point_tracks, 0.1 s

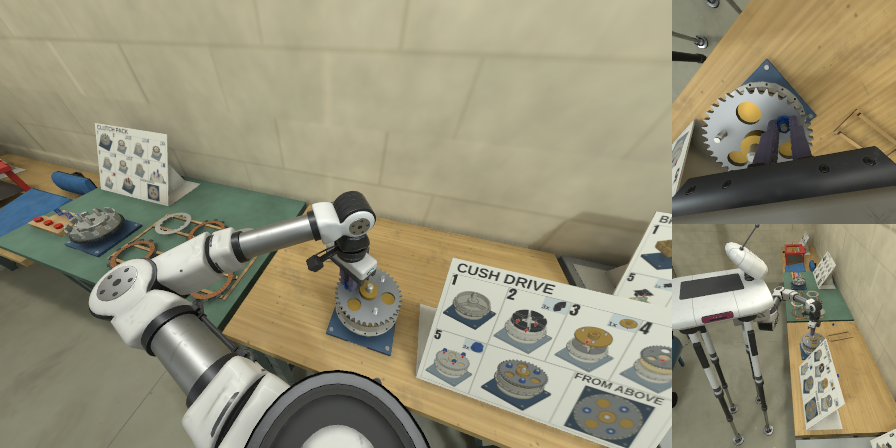R 31 145 554, 0 73 68, -68 -50 54, 16. Base. Camera 1468, 0 -73 -68
0: (349.8, 250.3, 0.473)
1: (352.8, 286.5, 0.545)
2: (342.6, 277.2, 0.564)
base: (0.000, 0.000, 0.000)

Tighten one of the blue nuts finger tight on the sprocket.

0: (349.9, 250.3, 0.473)
1: (355.0, 288.4, 0.541)
2: (340.7, 275.4, 0.568)
